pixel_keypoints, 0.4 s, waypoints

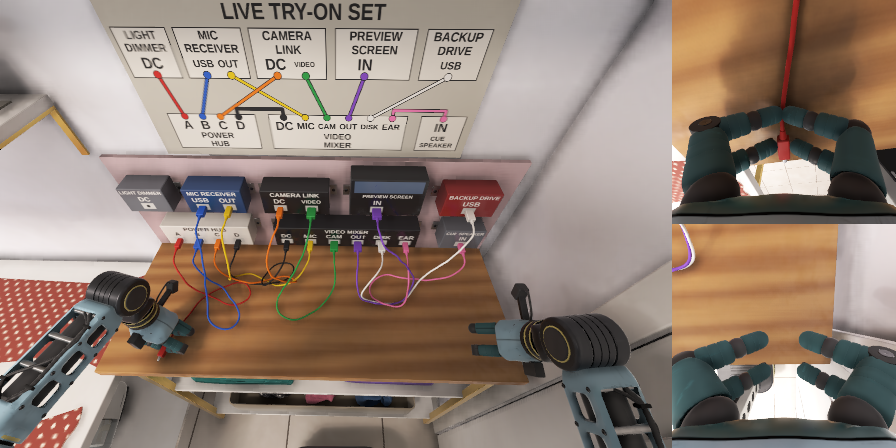R 317 230 578, 1 36 93, 100 2 -1, 26, tips 19 -21 110, 19 21 109, -19 21 109, -19 -21 109. L -371 267 657, -1 67 74, 98 17 -14, 0, tips 19 5 111, 19 -8 111, -19 -14 109, -19 14 109. Base. Head 0 49. Camera 671, 0 -66 -75

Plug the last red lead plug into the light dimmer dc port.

R694672500644670499669671500t500500500i500500500m500500500r500500500 L301620444332664445325653457t500489489i500518484m500517488r500484488 B500500500
